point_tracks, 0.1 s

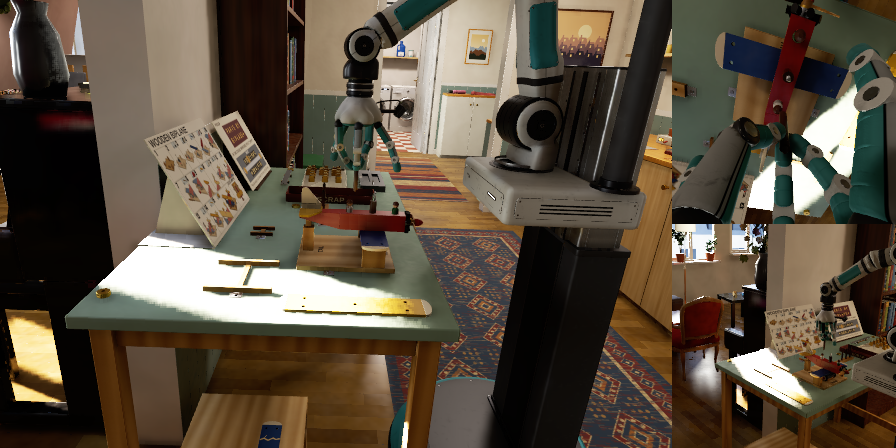R 48 -140 1058, -3 95 33, -62 24 -75, 6, tips 0 -11 146, 90 -29 145, 7 9 147, -7 8 146, -90 -29 144. Base. Camera 455, 4 -94 -34
0: (358.0, 108.9, 1.019)
1: (358.9, 161.6, 1.068)
2: (352.3, 163.2, 1.049)
3: (0.000, -0.011, 0.146)
4: (0.090, -0.029, 0.145)
5: (0.007, 0.009, 0.147)
6: (-0.007, 0.008, 0.146)
7: (-0.090, -0.029, 0.144)
base: (0.000, 0.000, 0.000)

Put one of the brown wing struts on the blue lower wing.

0: (365.8, 126.2, 0.981)
1: (365.4, 180.4, 1.027)
2: (360.8, 182.0, 1.012)
3: (0.000, -0.004, 0.143)
4: (0.089, -0.029, 0.145)
5: (0.003, 0.004, 0.144)
6: (-0.002, 0.003, 0.143)
7: (-0.090, -0.029, 0.145)
